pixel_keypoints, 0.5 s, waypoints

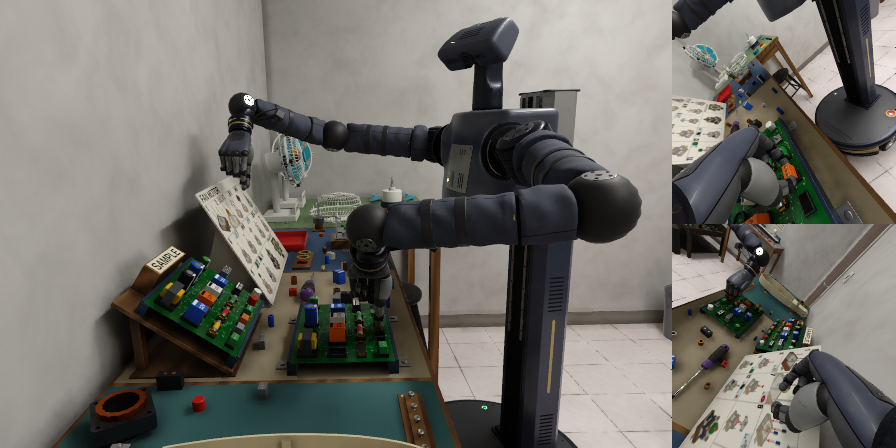R -231 -102 1148, 3 98 21, -2 21 -98, 8, tips 15 31 124, 15 63 126, 7 44 74, -10 40 66, -21 39 59. L 79 174 830, 3 98 21, -8 21 -97, 5, tips 15 -33 124, 15 -61 125, 7 -44 65, -10 -43 58, -22 -41 53. Base. Camera 401, -3 -98 -21

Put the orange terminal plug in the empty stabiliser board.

R405367500t500500500i500500500m500500501r500500501l500500500 L541559503543655506541649499t504466484i506533483m500499498r500499498l500500499
